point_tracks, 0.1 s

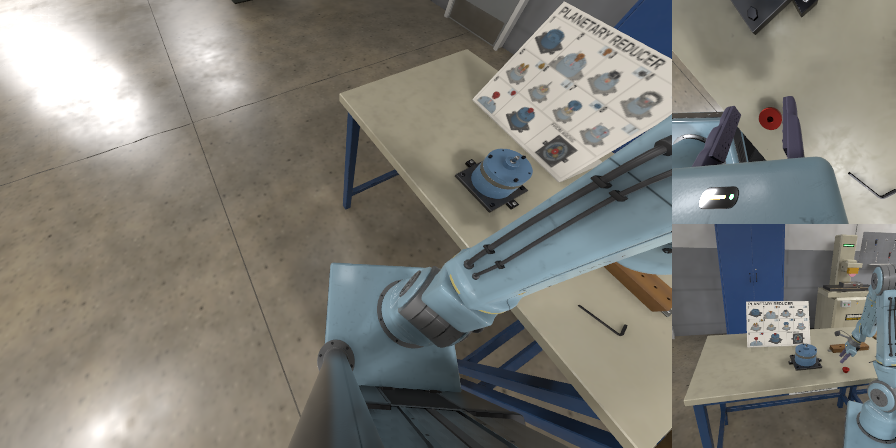R 480 17 536, -4 -5 100, 100 -6 3, 52. Camera 1428, 0 -43 -90
0: (595.8, 235.3, 0.416)
1: (521.0, 231.3, 0.535)
2: (550.2, 229.3, 0.537)

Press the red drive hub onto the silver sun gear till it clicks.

0: (599.9, 260.6, 0.415)
1: (522.6, 247.0, 0.531)
2: (550.7, 242.4, 0.536)
